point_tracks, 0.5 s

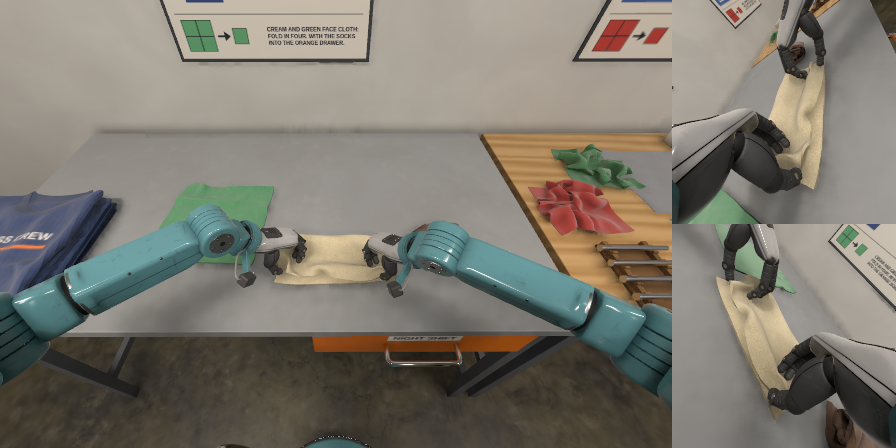R 97 103 650, -1 65 76, -52 -65 55, 26, tips 16 30 123, 21 72 125, 4 70 124. L -112 93 658, 1 65 76, -74 51 -43, 36, tips 16 -24 123, 21 -75 125, 4 -76 124. Base. Head 0 49. Camera 1398, 0 -66 -75
0: (385.3, 235.8, 0.559)
1: (384.1, 276.2, 0.637)
2: (371.8, 261.1, 0.663)
3: (0.016, 0.030, 0.123)
4: (0.021, 0.072, 0.125)
5: (0.004, 0.070, 0.124)
10: (277.6, 230.4, 0.567)
11: (276.1, 270.6, 0.646)
12: (296.1, 256.5, 0.670)
13: (0.016, -0.024, 0.123)
14: (0.021, -0.075, 0.125)
15: (0.004, -0.076, 0.124)
base: (0.000, 0.000, 0.000)
head: (0.001, 0.850)

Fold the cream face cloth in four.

0: (385.3, 235.8, 0.559)
1: (383.7, 275.7, 0.638)
2: (372.2, 261.6, 0.662)
3: (0.015, 0.031, 0.123)
4: (0.021, 0.070, 0.124)
5: (0.004, 0.068, 0.124)
10: (274.9, 232.5, 0.564)
11: (275.8, 271.2, 0.646)
12: (291.9, 259.9, 0.665)
13: (0.016, -0.029, 0.124)
14: (0.021, -0.070, 0.125)
15: (0.004, -0.068, 0.125)
